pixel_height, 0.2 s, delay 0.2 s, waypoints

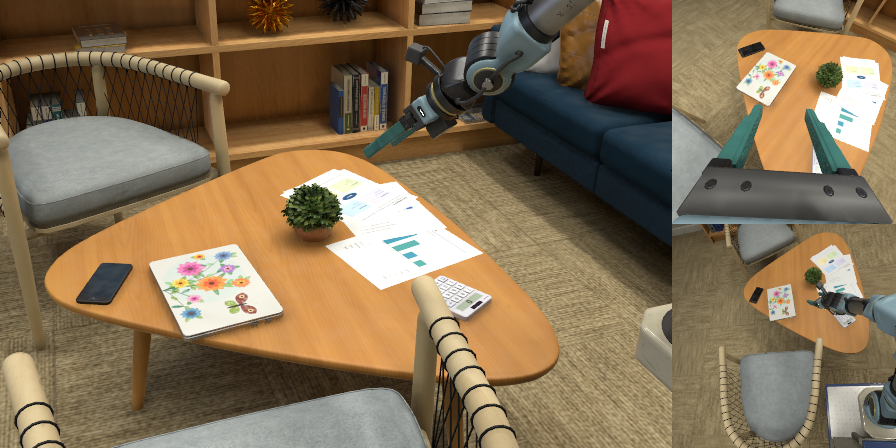R 79 481 1186, -58 68 44, 62 2 78, 60. Camera 863, 0 47 88, 100 0 0

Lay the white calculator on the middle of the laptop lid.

R397158344501497505500
